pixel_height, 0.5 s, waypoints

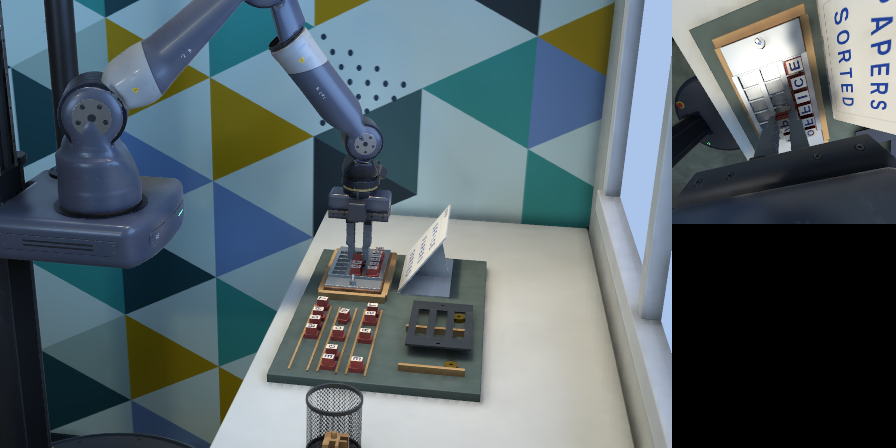R 54 711 1716, 0 100 0, 99 0 -16, 16. Base. Camera 785, 1 36 93, 100 -2 0

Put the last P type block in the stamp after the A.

R358253070500499501495 B500500500
